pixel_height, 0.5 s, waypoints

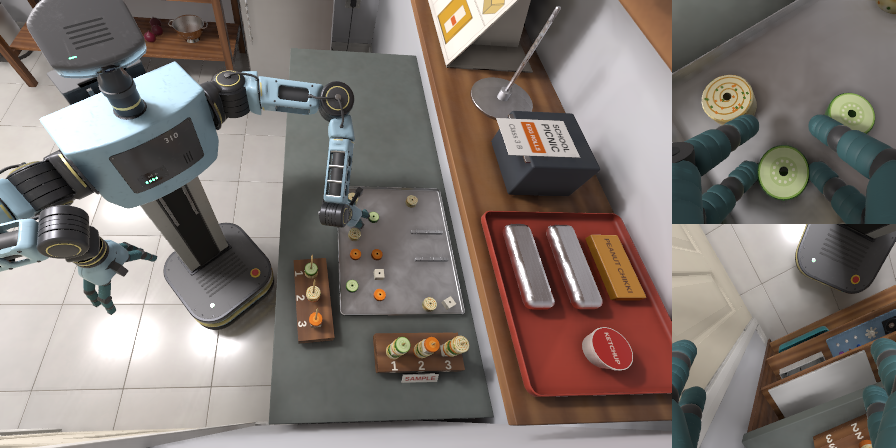R -398 754 262, 0 100 0, 41 0 91, 112, tips 19 -66 131, 19 66 131, -19 66 131, -19 -66 131. L 150 996 603, 39 76 51, 79 0 -61, 32, tips 19 24 132, 19 -24 132, -19 -25 132, -19 25 132. Base. Camera 1027, 7 87 48, 100 -8 0

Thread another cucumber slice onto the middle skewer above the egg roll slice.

R124278273500500500500i500500500m500500500r500500500 L355210039500501500490t500495498i500506499m500506498r500494498 B500500500
